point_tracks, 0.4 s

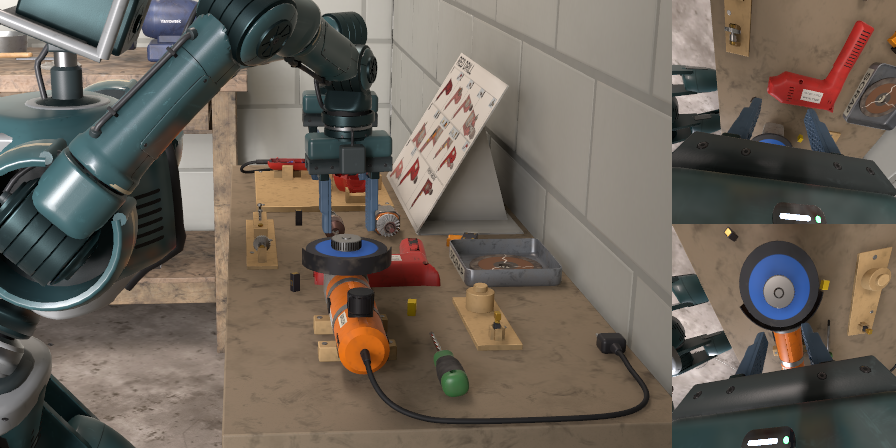R 17 -3 1514, 1 96 28, 99 -5 14, 48. L 4 -80 1707, -2 96 28, 100 0 7, 61. Base. Camera 1367, 1 -96 -28
0: (347.3, 133.9, 1.480)
1: (322.6, 222.2, 1.510)
2: (372.5, 219.8, 1.519)
10: (339.1, 92.1, 1.673)
11: (364.1, 170.2, 1.710)
12: (311.2, 170.2, 1.705)
base: (0.000, 0.000, 0.000)

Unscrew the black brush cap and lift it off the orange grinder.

0: (352.9, 147.9, 1.394)
1: (325.9, 241.1, 1.423)
2: (378.9, 239.0, 1.432)
10: (344.2, 102.0, 1.589)
11: (357.7, 184.0, 1.624)
12: (327.6, 184.0, 1.621)
